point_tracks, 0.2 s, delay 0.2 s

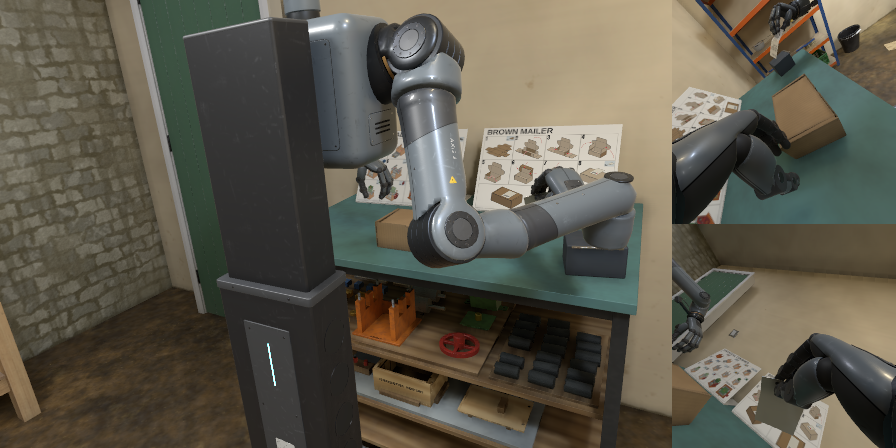R 458 -68 1007, -2 15 99, -8 -99 15, 0, tips 17 40 123, 24 53 125, 6 54 125, -13 51 121. L 119 -95 1403, 10 95 30, -90 -5 44, 36, tips 17 -20 123, 26 -73 125, 6 -73 125, -15 -74 121. Base. Camera 482, -10 -95 -30
0: (566.8, 179.7, 0.889)
1: (539.0, 197.3, 1.006)
2: (537.7, 188.6, 1.009)
3: (0.017, 0.040, 0.123)
4: (0.024, 0.053, 0.125)
5: (0.006, 0.054, 0.125)
6: (-0.013, 0.051, 0.121)
10: (370.1, 154.7, 1.367)
11: (364.6, 192.6, 1.415)
12: (381.4, 192.9, 1.391)
13: (0.017, -0.020, 0.123)
14: (0.026, -0.073, 0.125)
15: (0.006, -0.073, 0.125)
16: (-0.015, -0.074, 0.121)
base: (0.000, 0.000, 0.000)

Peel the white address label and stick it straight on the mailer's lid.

0: (512.2, 177.7, 0.964)
1: (493.7, 192.9, 1.082)
2: (493.3, 184.8, 1.084)
3: (0.018, 0.046, 0.121)
4: (0.023, 0.049, 0.123)
5: (0.006, 0.052, 0.125)
10: (370.0, 154.9, 1.367)
11: (364.6, 192.7, 1.415)
12: (381.4, 193.0, 1.391)
13: (0.017, -0.021, 0.124)
14: (0.026, -0.074, 0.125)
